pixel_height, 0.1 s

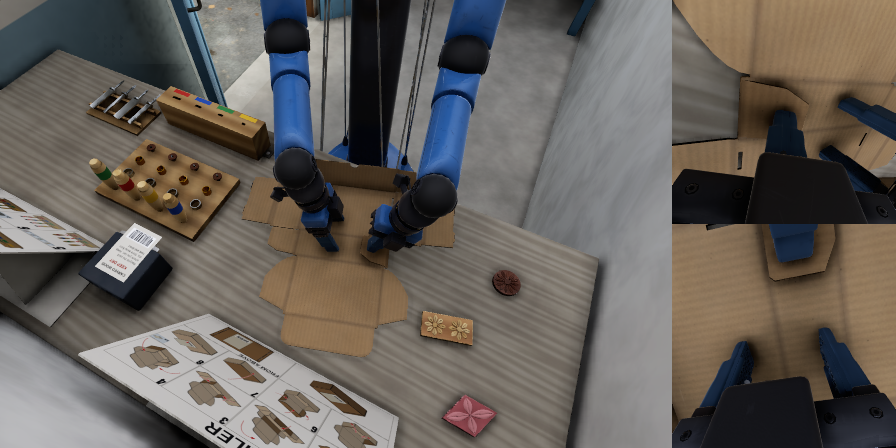R -12 752 426, 30 95 -5, -16 0 -99, 69. L 74 743 388, -39 92 6, -90 -40 15, 0. Base. Camera 770, -1 86 51, 100 1 0

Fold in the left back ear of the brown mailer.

R333233009500500500501 L373245025500500502500 B500500500
